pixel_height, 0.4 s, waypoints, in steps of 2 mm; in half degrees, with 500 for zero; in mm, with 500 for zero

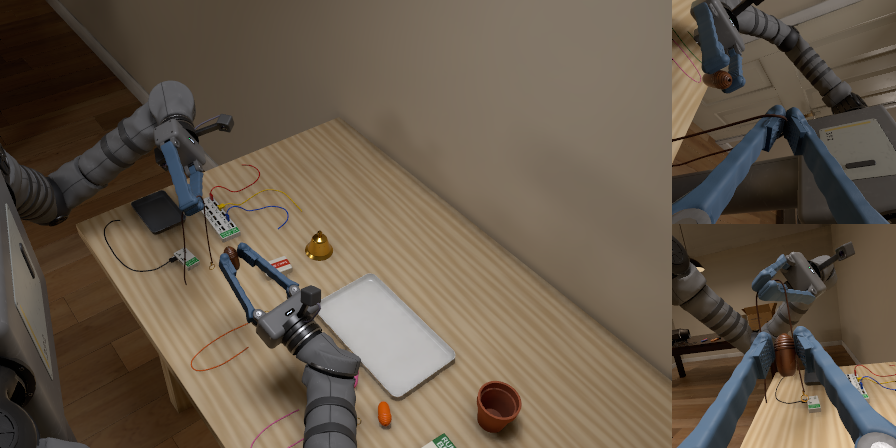R -131 809 732, -67 -26 70, 72 0 69, 21. L -206 736 784, 28 12 -95, -42 -88 -24, 0. Camera 1830, 3 70 71, 100 -5 0

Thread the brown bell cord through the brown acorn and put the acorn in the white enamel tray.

R224245518521499521479 L196147601493508511500
